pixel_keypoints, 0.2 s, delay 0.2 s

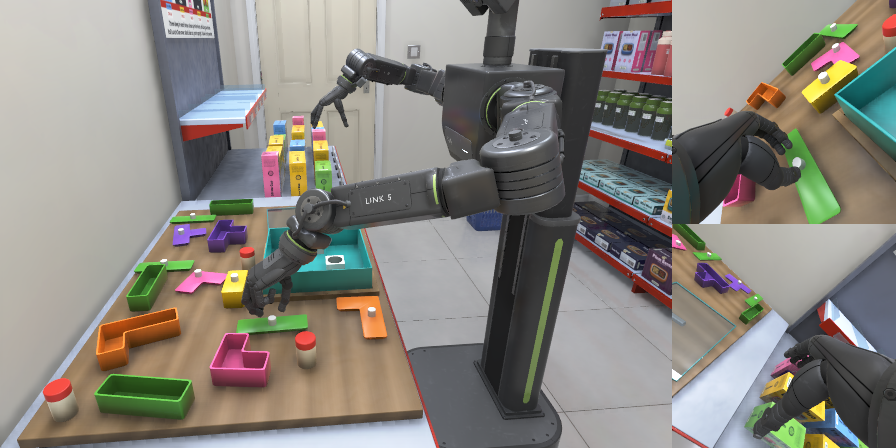R -18 -310 1331, 2 92 40, -100 5 -6, 81, tips 13 -10 103, 18 89 104, 3 90 105, -11 90 102, -24 88 86. L -114 145 743, 2 92 40, 99 -8 14, 24, tips 13 -21 104, 20 -58 105, 5 -58 105, -9 -34 56, -18 -33 50. Base. Camera 490, -2 -92 -40

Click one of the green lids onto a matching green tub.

R492291500t500500500 L429545513447633512424637513t500497500i500503500m500503500r500500499l500500500
